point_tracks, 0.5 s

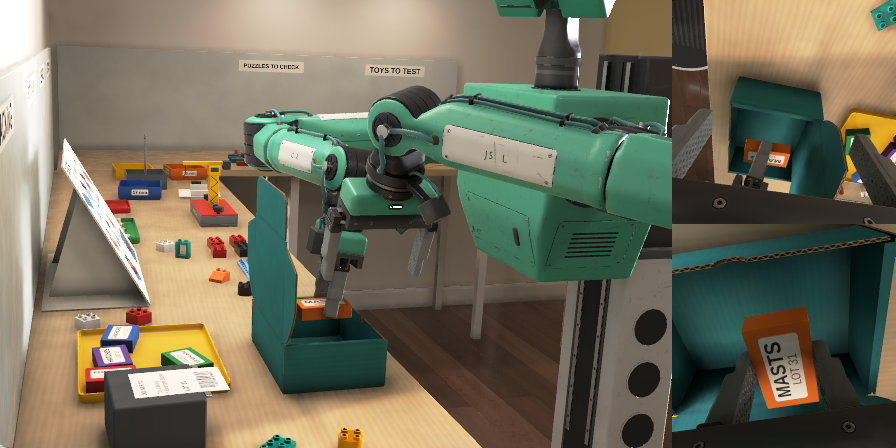R -16 122 1290, -20 97 16, 32 22 -92, 44. L 46 55 1078, -17 83 52, -94 2 -33, 110. Base. Camera 495, 4 -98 -21
0: (340.8, 226.9, 1.271)
1: (318.4, 296.1, 1.319)
2: (331.3, 308.9, 1.261)
10: (390.2, 185.7, 1.015)
11: (323.1, 267.7, 1.057)
12: (417.4, 264.2, 1.100)
base: (0.000, 0.000, 0.000)

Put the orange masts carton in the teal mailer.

0: (345.3, 229.6, 1.249)
1: (323.6, 300.5, 1.296)
2: (334.7, 312.5, 1.241)
10: (390.1, 185.4, 1.016)
11: (323.1, 267.4, 1.057)
12: (417.3, 264.0, 1.101)
